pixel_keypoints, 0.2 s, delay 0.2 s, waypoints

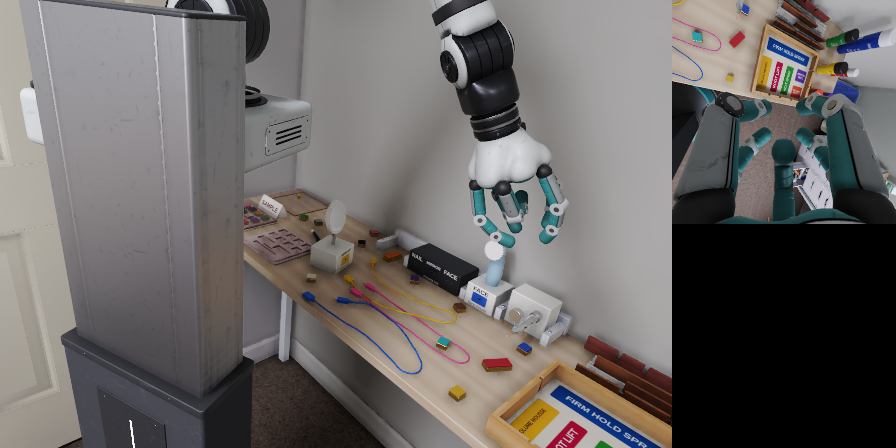R 267 12 642, 37 88 31, 8 30 -95, 39, tips 0 -37 147, 35 -12 147, 15 20 147, 12 -17 93, -24 -8 147. Base. Camera 625, 9 -91 -42

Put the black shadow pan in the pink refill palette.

R667389618682484610695504616t500499500i500500499m500500500r500500501l500501500
